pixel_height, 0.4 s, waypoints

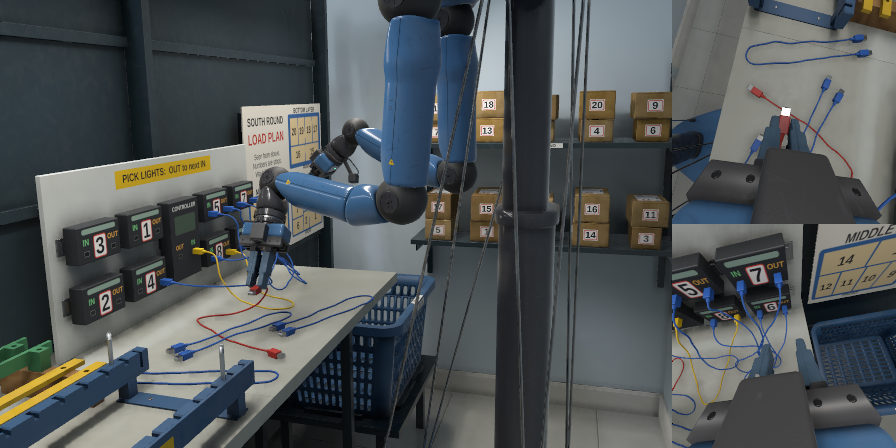R -96 247 1847, -66 71 23, 33 0 94, 34. L -173 367 1311, -17 85 -50, -95 0 32, 15. Base. Camera 495, 0 19 98, 100 3 0

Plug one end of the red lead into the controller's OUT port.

R303188248 L235259166500550500485 B500500500
